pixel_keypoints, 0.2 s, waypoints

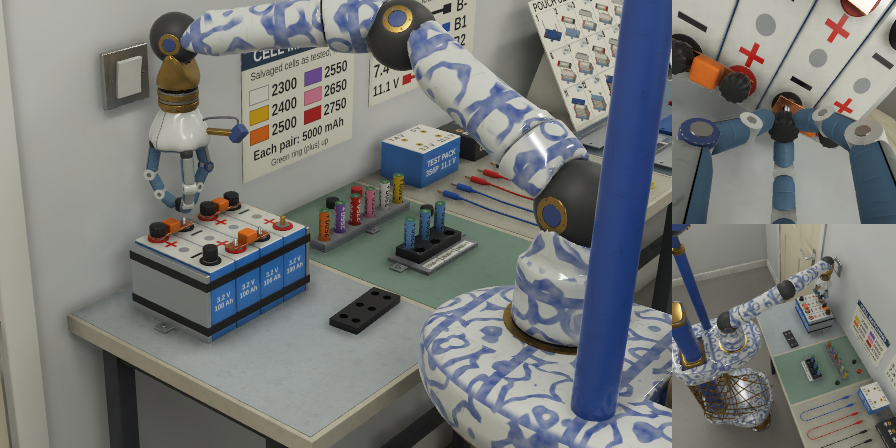R -232 -36 1696, -2 90 43, -64 32 -70, 18, tips 0 -17 146, 15 9 146, -14 8 146. Base. Camera 853, 2 -90 -43

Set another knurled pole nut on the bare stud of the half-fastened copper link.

R344357500352463497341470503t500511495i485491492m515492492 B500500500
